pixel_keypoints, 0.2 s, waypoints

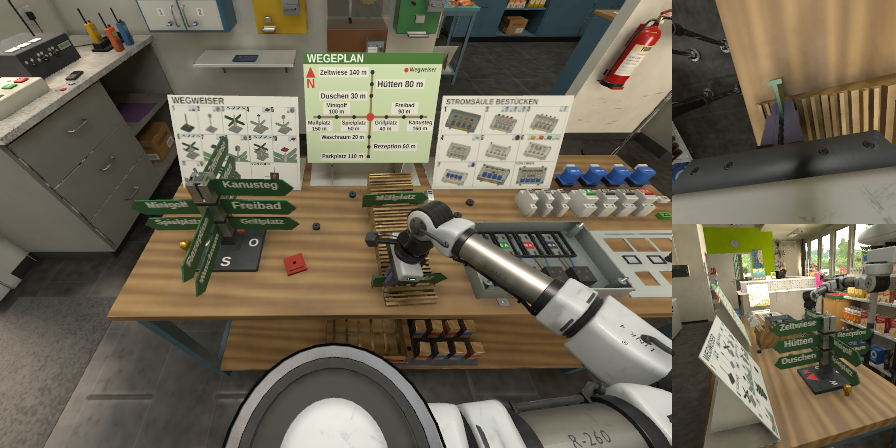R 130 139 658, -20 65 73, -6 -76 65, 3. Base. Camera 1463, 0 -65 -76

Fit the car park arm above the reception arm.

R568531470550579478548571471 B500500500
